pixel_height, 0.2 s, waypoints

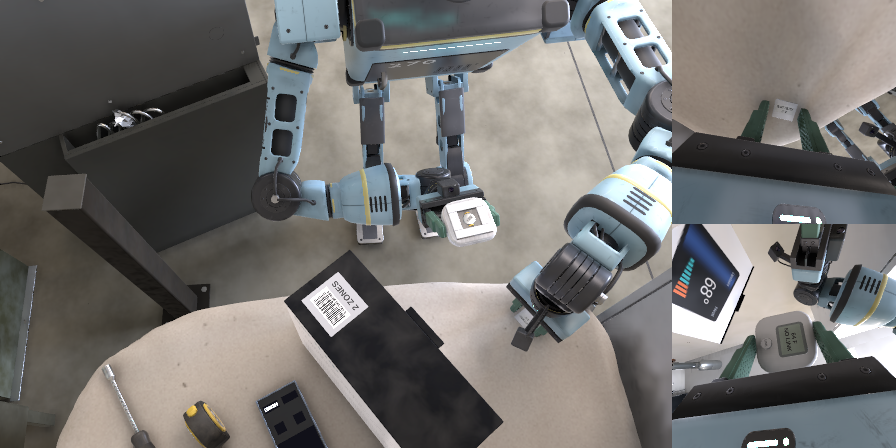R 182 818 366, 13 -71 -69, 98 -2 20, 77. L 284 902 232, 0 100 0, -60 0 80, 41. Camera 919, -4 91 41, 100 4 0

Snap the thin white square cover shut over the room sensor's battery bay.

R467223102500500500490 L527318011
